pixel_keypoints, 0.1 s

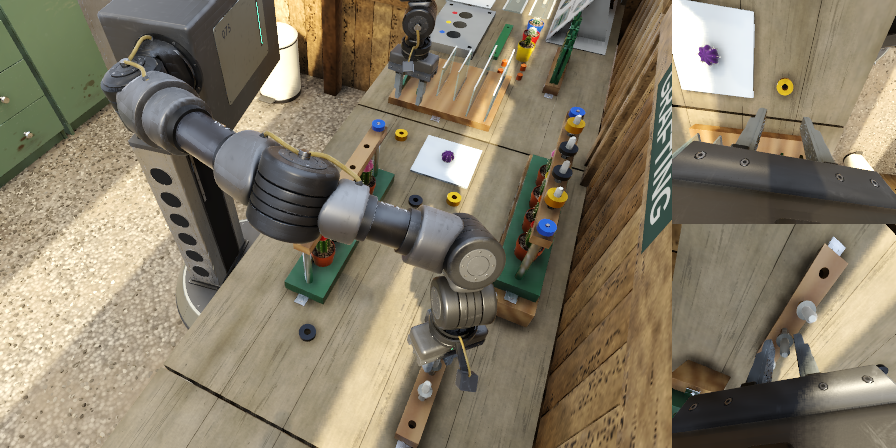R 172 234 795, 0 62 78, -95 25 -20, 28. L 187 -329 1195, 0 62 78, -86 -40 32, 48. Camera 847, 0 -63 -78

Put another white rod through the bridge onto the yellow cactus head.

R612655500604700497594704504 L577245500
